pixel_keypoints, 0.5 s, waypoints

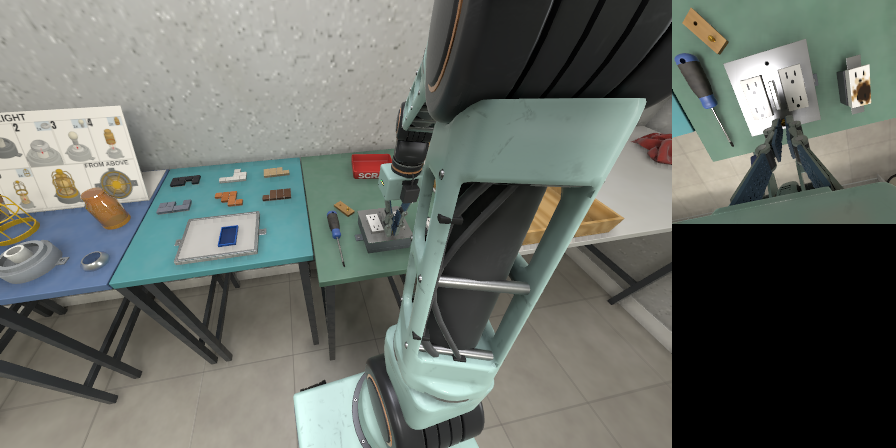R 149 10 644, 0 70 71, 99 -13 12, 8. Base. Camera 549, 0 -70 -71

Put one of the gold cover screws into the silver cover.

R563453506551506506558505504 B500500500
